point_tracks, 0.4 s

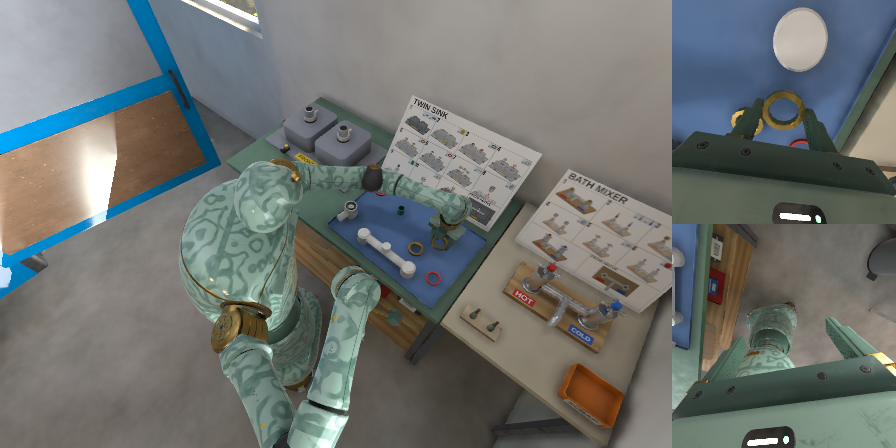R 42 241 772, 2 56 83, -10 83 -56, 110. L 378 64 1162, 4 56 83, 68 59 -43, 56. Base. Camera 1067, -3 -56 -83
0: (353.6, 306.0, 0.673)
1: (354.1, 297.5, 0.809)
2: (350.6, 351.6, 0.736)
10: (447.6, 222.0, 1.063)
11: (448.1, 247.2, 1.146)
12: (430.7, 234.3, 1.179)
base: (0.000, 0.000, 0.000)

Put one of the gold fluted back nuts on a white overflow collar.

0: (353.3, 305.5, 0.674)
1: (354.0, 297.2, 0.809)
2: (350.4, 351.2, 0.737)
10: (431.9, 192.2, 1.085)
11: (433.0, 216.9, 1.174)
12: (416.3, 209.0, 1.195)
